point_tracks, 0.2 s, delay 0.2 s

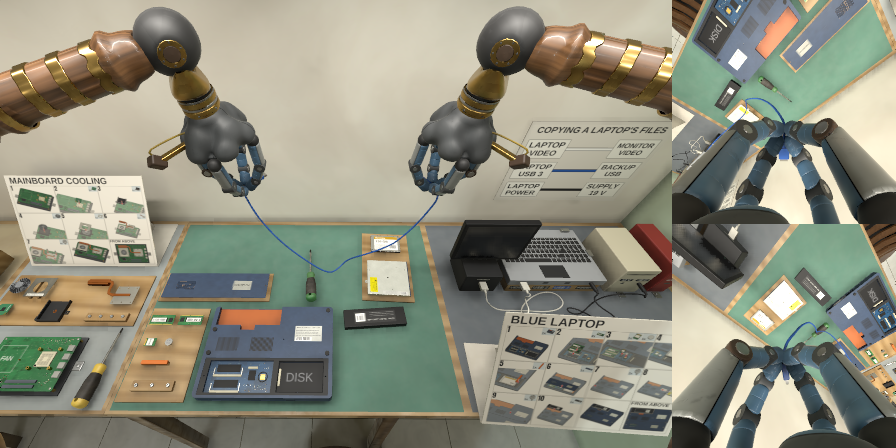R 203 -84 654, -12 58 80, -99 -8 -9, 6, tips 0 -12 175, 9 0 174, 3 14 177, -13 -3 176. L -194 -84 653, 12 57 81, -99 7 10, 7, tips 0 13 179, 13 0 179, 0 -13 179, -13 0 179. Base. Camera 863, 0 -68 -73
0: (456.6, 137.0, 0.557)
1: (437.8, 183.5, 0.655)
2: (425.7, 182.4, 0.653)
3: (0.000, -0.012, 0.175)
4: (0.009, 0.000, 0.174)
5: (0.003, 0.014, 0.177)
6: (-0.013, -0.003, 0.176)
10: (218.0, 137.1, 0.556)
11: (236.2, 183.3, 0.655)
12: (248.5, 182.3, 0.652)
13: (0.000, 0.013, 0.179)
14: (0.013, 0.000, 0.179)
15: (0.000, -0.013, 0.179)
16: (-0.013, 0.000, 0.179)
base: (0.000, 0.000, 0.000)

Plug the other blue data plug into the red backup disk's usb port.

0: (456.7, 136.9, 0.557)
1: (436.4, 183.3, 0.655)
2: (427.2, 182.5, 0.653)
3: (0.000, -0.004, 0.170)
4: (-0.003, 0.000, 0.166)
5: (0.000, -0.005, 0.166)
6: (0.005, 0.000, 0.166)
10: (218.1, 137.1, 0.556)
11: (237.8, 183.2, 0.655)
12: (247.0, 182.4, 0.653)
14: (0.012, 0.000, 0.179)
15: (-0.012, 0.010, 0.164)
16: (0.005, -0.017, 0.167)
